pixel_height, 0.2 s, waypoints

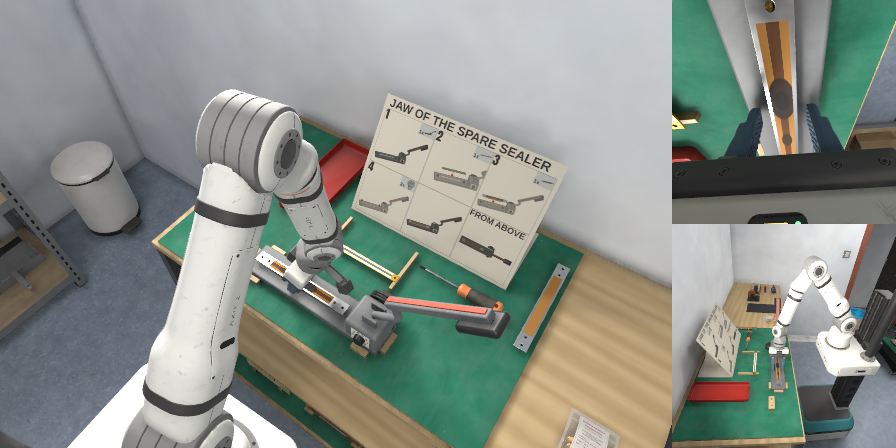R -107 928 586, -28 94 21, -60 0 -80, 46. Base. Camera 978, -2 78 62, 100 3 0

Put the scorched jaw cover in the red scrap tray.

R299279050500499499477
